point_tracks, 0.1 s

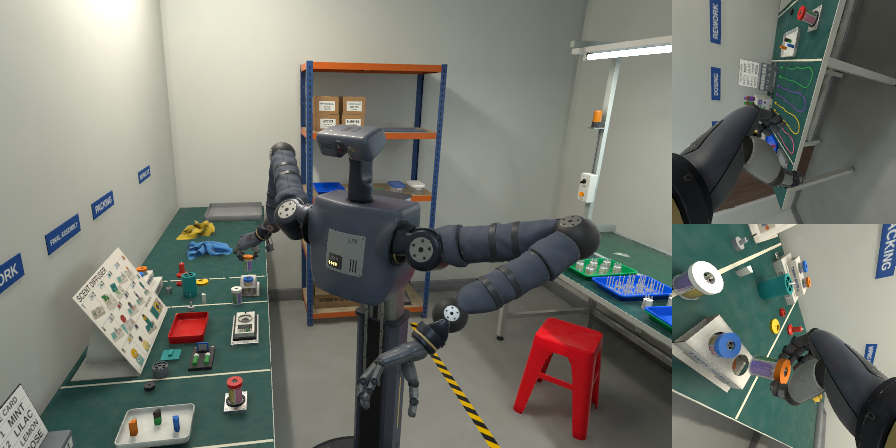R -376 143 1896, -11 65 75, -98 5 -19, 34, tips 16 23 124, 21 72 125, 3 72 125, -12 67 121, -28 69 109. L 106 366 893, -15 95 -29, 97 9 -22, 76, tips 15 -1 124, 21 -92 126, 4 -92 126, -13 -93 122, -27 -91 109. Base. Camera 1620, 2 -96 -29
0: (246.1, 239.0, 1.805)
1: (253.6, 256.0, 1.901)
2: (240.7, 256.8, 1.890)
3: (0.016, 0.023, 0.124)
4: (0.021, 0.072, 0.125)
5: (0.003, 0.072, 0.125)
6: (-0.012, 0.067, 0.121)
7: (-0.028, 0.069, 0.109)
10: (394.5, 343.8, 0.927)
11: (411.8, 409.2, 0.882)
12: (364.2, 400.6, 0.903)
13: (0.015, -0.001, 0.124)
14: (0.021, -0.092, 0.126)
15: (0.004, -0.092, 0.126)
16: (-0.013, -0.093, 0.122)
17: (-0.027, -0.091, 0.109)
base: (0.000, 0.000, 0.000)

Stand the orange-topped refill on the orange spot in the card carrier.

0: (244.3, 240.0, 1.809)
1: (251.9, 257.8, 1.900)
2: (242.6, 258.1, 1.897)
3: (0.016, 0.038, 0.121)
4: (0.020, 0.063, 0.123)
5: (0.004, 0.067, 0.124)
10: (394.4, 343.9, 0.927)
11: (411.8, 409.3, 0.882)
12: (364.2, 400.8, 0.903)
17: (-0.028, -0.094, 0.107)
